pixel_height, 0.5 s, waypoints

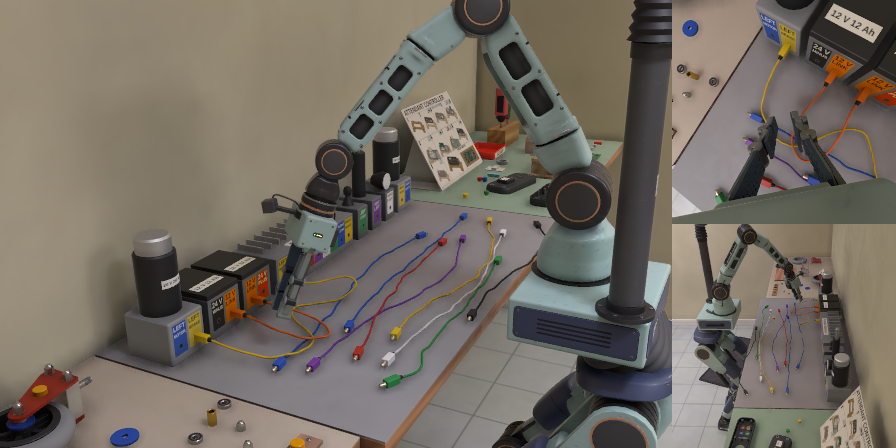R -115 570 1213, -36 93 -11, -31 -1 95, 25. Base. Camera 661, -1 33 95, 100 3 0

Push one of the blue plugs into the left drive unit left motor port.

R276324088499471500499 B500500500
